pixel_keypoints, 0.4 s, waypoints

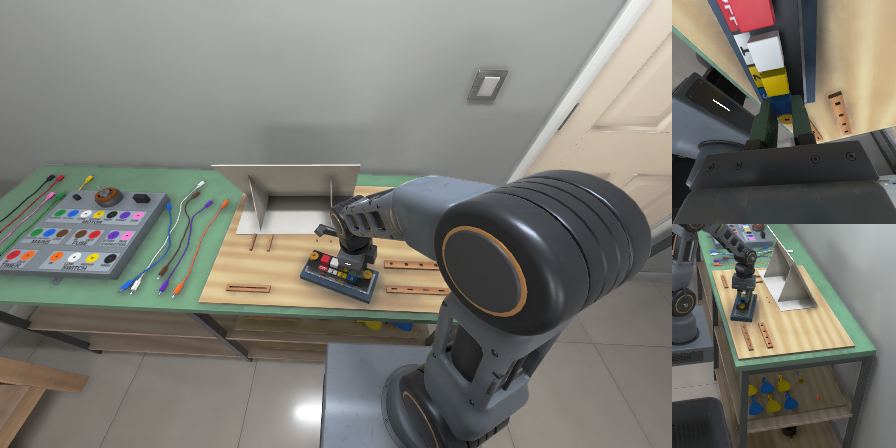R 56 113 641, 12 68 73, 38 -71 59, 20. Base. Head 2 50. Camera 661, 0 -64 -77

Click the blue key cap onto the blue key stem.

R517520504517578497524552510 B500500500
